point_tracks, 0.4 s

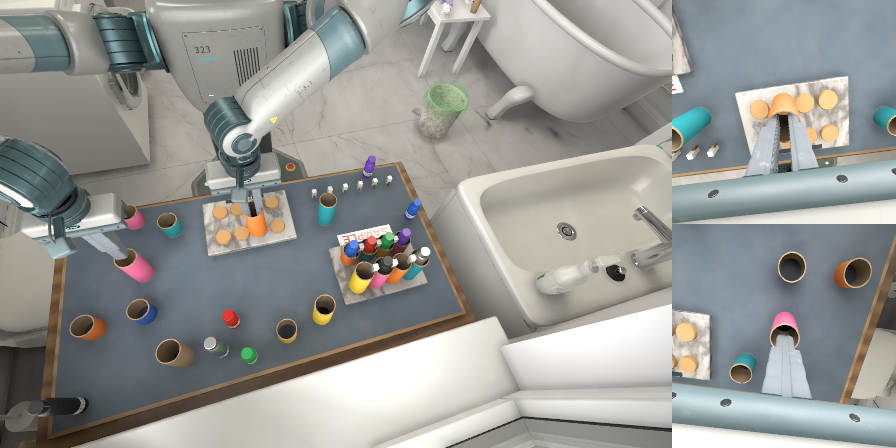R -436 56 648, -11 47 88, -95 20 -22, 0. L -186 -27 725, -11 47 87, -95 20 -22, 13. Base. Camera 778, 11 -47 -88
0: (84.3, 222.6, 0.543)
1: (124.0, 249.6, 0.651)
2: (113.0, 251.8, 0.646)
10: (245.1, 179.6, 0.620)
11: (245.1, 212.5, 0.721)
12: (259.8, 209.7, 0.728)
base: (0.000, 0.000, 0.000)

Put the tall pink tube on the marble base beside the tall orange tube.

0: (84.2, 222.8, 0.543)
1: (124.0, 249.8, 0.651)
2: (112.8, 252.0, 0.646)
10: (247.3, 177.5, 0.632)
11: (246.1, 210.0, 0.733)
12: (262.4, 207.0, 0.741)
